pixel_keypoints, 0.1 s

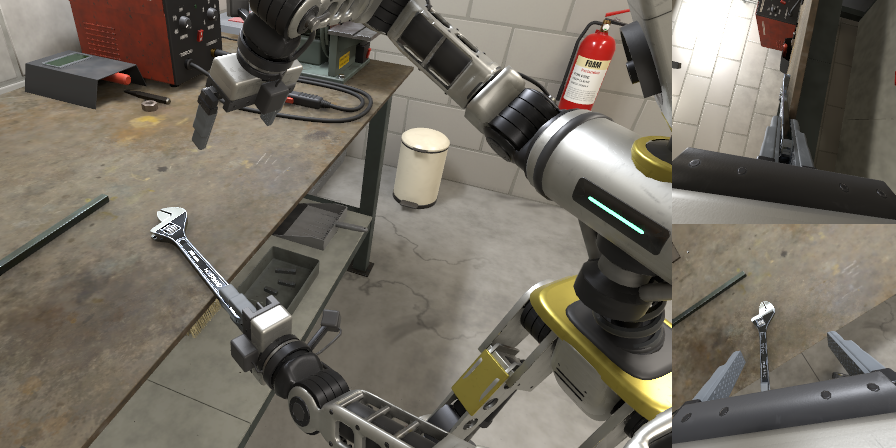R -142 -139 670, -42 50 76, 66 -40 63, 110. L -155 108 684, -65 -50 57, -9 80 59, 11. Camera 502, 7 -81 -59

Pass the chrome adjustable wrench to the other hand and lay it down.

R425258500 L441690500394630512393587487
